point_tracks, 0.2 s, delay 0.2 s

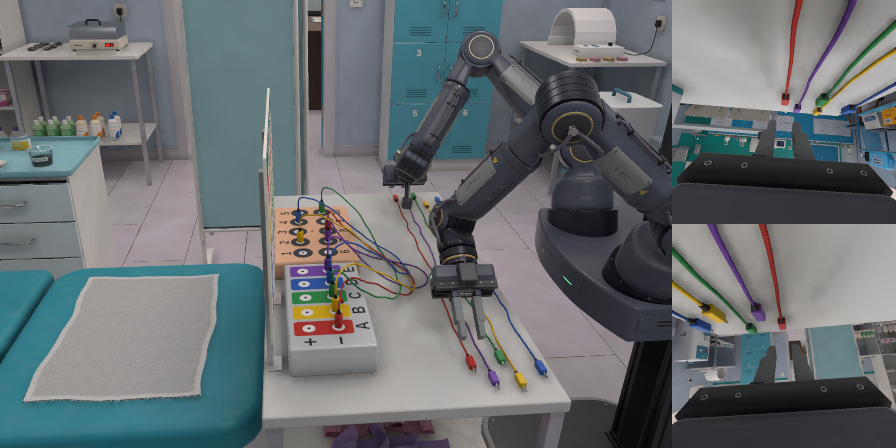R 173 -112 1684, -8 17 98, -100 3 -8, 22. L 236 188 1048, 6 87 -49, 100 -2 8, 22. Base. Camera 672, 1 -90 -43
0: (405.0, 171.9, 1.566)
1: (404.2, 182.6, 1.686)
2: (389.4, 182.9, 1.682)
10: (459.5, 268.5, 1.107)
11: (482.3, 330.5, 1.049)
12: (458.7, 331.4, 1.046)
base: (0.000, 0.000, 0.000)

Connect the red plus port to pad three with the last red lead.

0: (404.6, 174.4, 1.574)
1: (403.9, 184.9, 1.693)
2: (389.2, 185.2, 1.690)
10: (459.8, 273.8, 1.106)
11: (482.8, 336.2, 1.048)
12: (459.2, 337.1, 1.045)
